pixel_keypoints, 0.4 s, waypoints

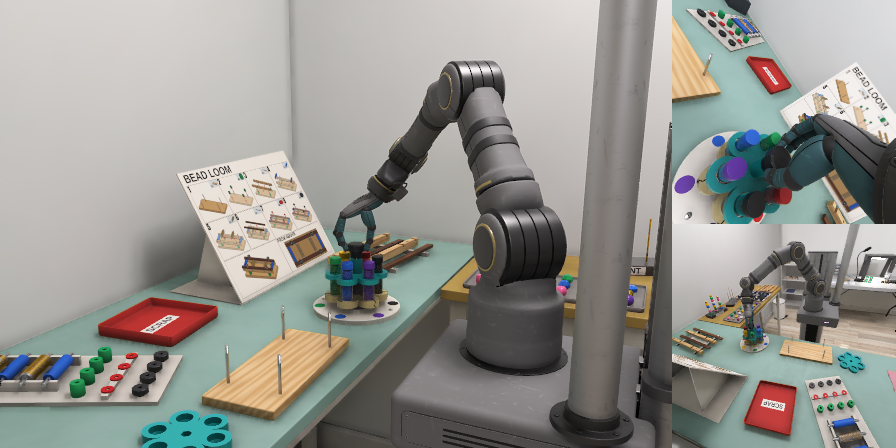R 41 45 1365, 2 97 24, -99 -2 17, 29, tips 13 18 104, 18 59 105, 4 60 105. Base. Camera 501, -1 -97 -23

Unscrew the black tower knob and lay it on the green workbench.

R520444501526527512514532490t499512498i500493499m500495499 B500500500
